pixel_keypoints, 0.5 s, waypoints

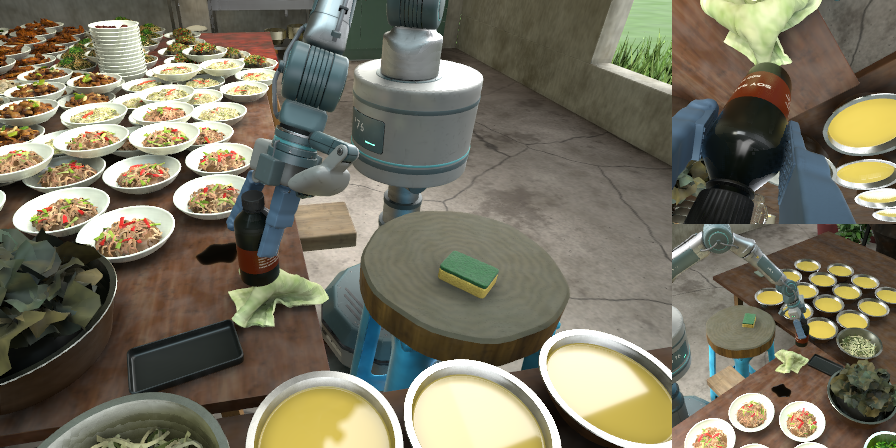R -103 34 628, -30 92 26, 72 40 -57, 63. Camera 1325, 1 -82 -57

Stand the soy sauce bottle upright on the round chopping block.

R564379623523458638542491636
